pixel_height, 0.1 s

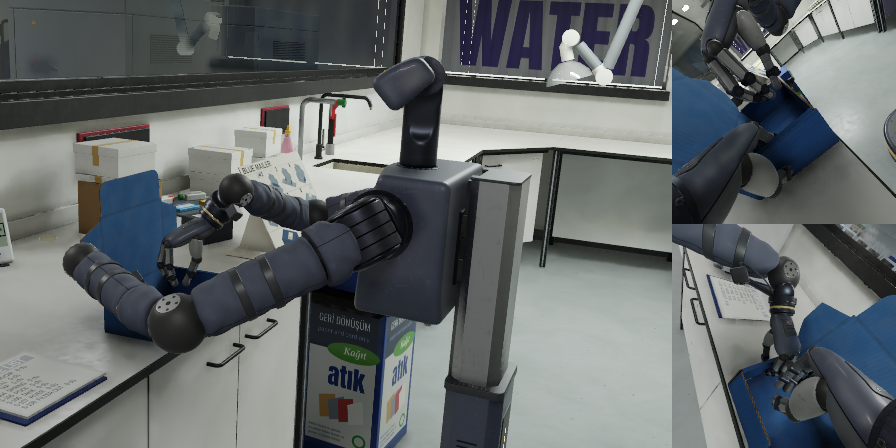R -300 501 1511, -7 100 -2, -95 -7 -30, 8, tips 15 33 125, 21 55 126, 4 57 126, -13 59 122, -28 65 110. L -374 591 1470, 8 98 19, -38 21 -90, 3, tips 16 -41 121, 21 -59 124, 5 -59 122, -13 -58 120, -27 -62 109. Base. Camera 622, 1 23 97, 100 -6 0

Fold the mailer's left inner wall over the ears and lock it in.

R173283123500503500492t500505500i500495500m500494500r500495500l501494500 L137326027499503499497t503473486i499520491m500507497r500502499l500500500 B500500500
